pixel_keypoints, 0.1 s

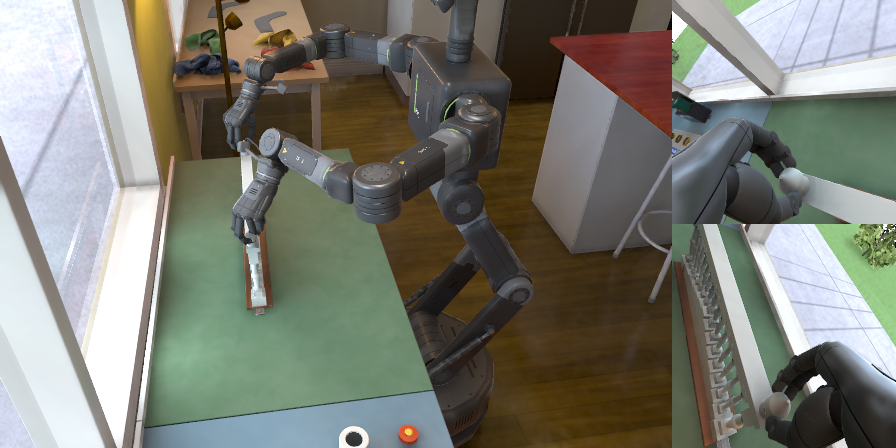R -270 -234 1775, 0 81 59, -60 48 -64, 22, tips 15 28 124, 24 65 125, 6 65 125, -10 40 60, -21 40 54. L -201 24 1425, 1 80 60, 60 -48 64, 22, tips 14 -28 124, 24 -65 125, 6 -64 125, -10 -41 58, -22 -41 52. Base. Camera 1893, 0 -80 -59

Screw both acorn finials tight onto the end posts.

R404325500411378497405384504t505539481i497479492m499479490r500502497l500501498 L410451500418510497411518504t507459480i497520493m499520490r499499500l500500499 B500500500
